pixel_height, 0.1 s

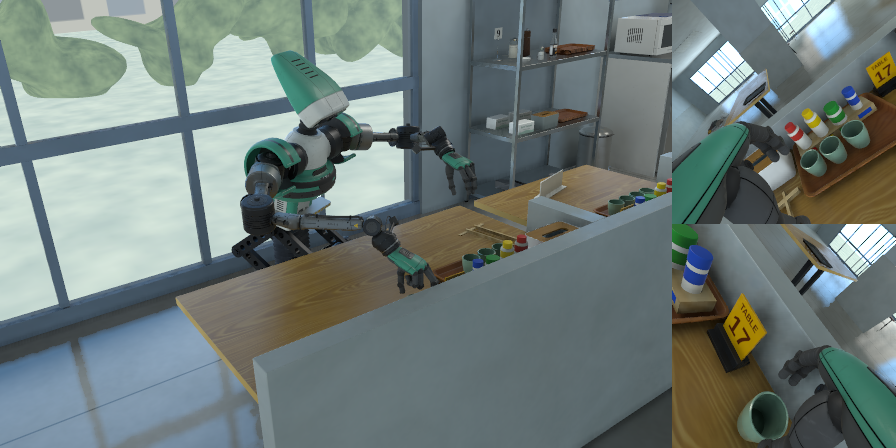R 178 836 1469, 7 100 -4, 89 -8 -45, 70, tips 15 5 125, 24 89 126, 6 89 125, -10 40 66, -22 39 60. L 383 709 1900, 17 95 -26, -49 31 82, 69, tips 15 -4 124, 24 -89 125, 7 -89 125, -10 -40 66, -21 -39 59. Base. Camera 913, -2 39 92, 100 6 0

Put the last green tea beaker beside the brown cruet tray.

R416290077t500500500i500500500m500500500r500500500l500500500 L461192197500500500499t500500500i500500500m500500500r500500500l500500500 B500500500
